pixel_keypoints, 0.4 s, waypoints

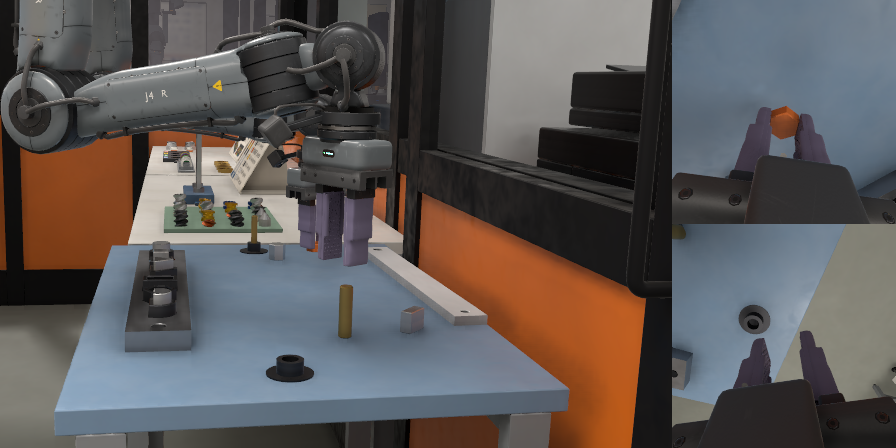R 7 29 901, -3 98 17, 67 15 -73, 31. L -35 27 1393, -3 98 17, -72 10 -68, 26. Base. Camera 333, 3 -99 -17

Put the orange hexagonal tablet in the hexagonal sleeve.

R510375500490533500522545500 L412425408403541410420538406 B500500500
